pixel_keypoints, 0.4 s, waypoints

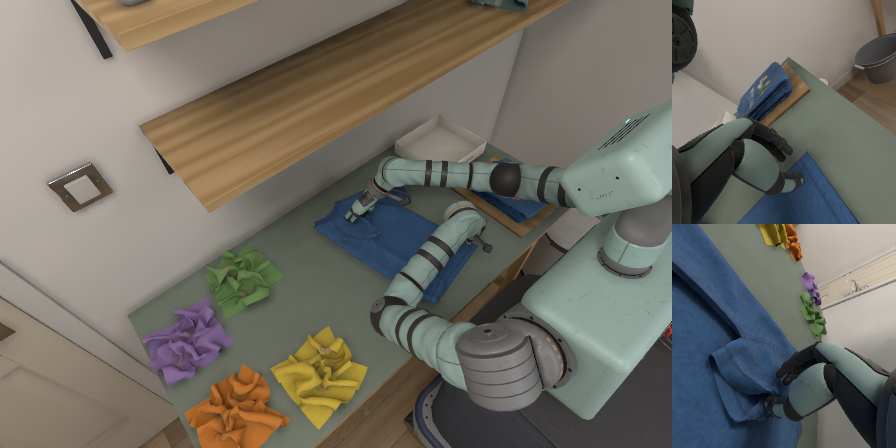R 69 -18 1173, -9 41 91, -85 45 -28, 26, tips 13 20 104, 18 59 105, 3 59 105. L 385 44 1084, 7 62 78, -64 63 -44, 26, tips 13 -20 105, 18 -58 106, 3 -58 105. Base. Camera 1720, -7 -62 -78

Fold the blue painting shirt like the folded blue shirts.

R533443492535467493519479491t500499500i501500500m500500500 L644481500t500500500i500500500m500500500 B500500500
